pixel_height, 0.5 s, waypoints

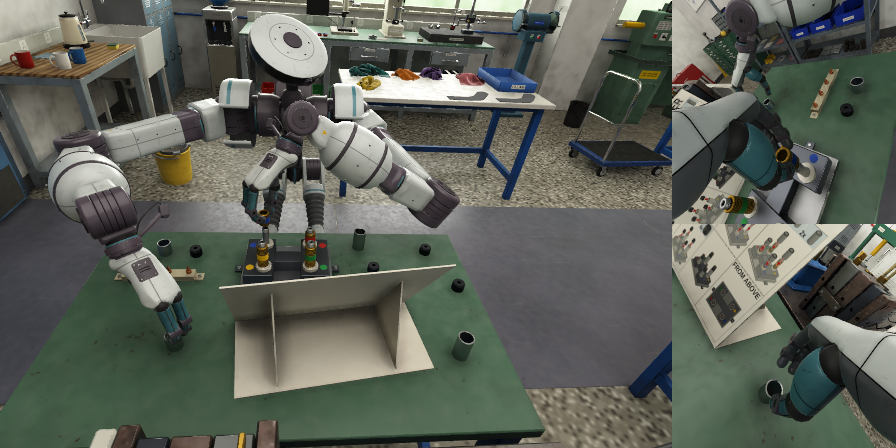R -304 639 511, 0 100 0, 69 0 -72, 44, tips 22 26 153, 34 90 154, 9 90 154. L -152 556 810, 0 100 0, 59 0 81, 18, tips 21 -39 153, 34 -78 154, 9 -78 154. Base. Camera 717, 4 58 81, 100 -6 0

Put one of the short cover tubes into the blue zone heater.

R170327059500500500501t500500500i500500500m500499500 L264215149500500500485t501485496i499507498m500508497 B500500500
